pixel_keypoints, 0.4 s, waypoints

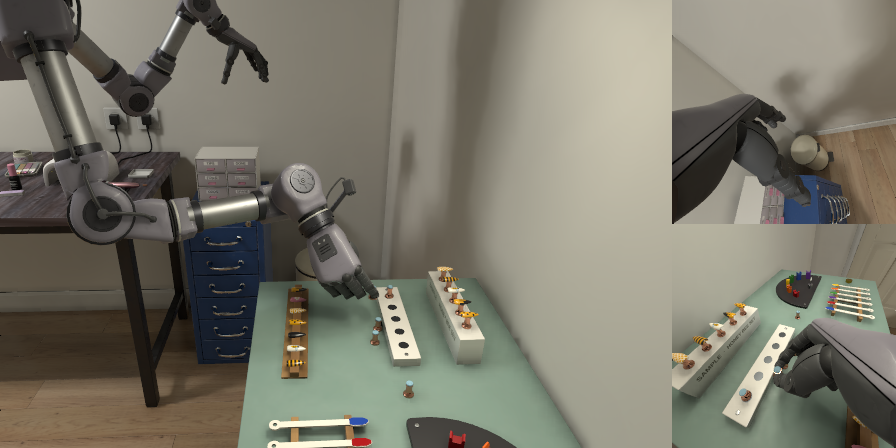R 59 118 875, 51 68 53, 16 53 -83, 0, tips 14 38 124, 21 56 125, 5 44 67, -12 41 59, -27 39 54. L -253 -405 1375, -2 91 42, -87 19 -46, 96, tips 15 12 123, 26 -105 124, 5 -106 125, -16 -106 122, -40 -102 103. Base. Camera 1331, 2 -91 -42

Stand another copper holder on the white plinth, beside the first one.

R511531502543593501545603501t501505498i499494498m500500500r500500500l500500500 L406214500 B500500500
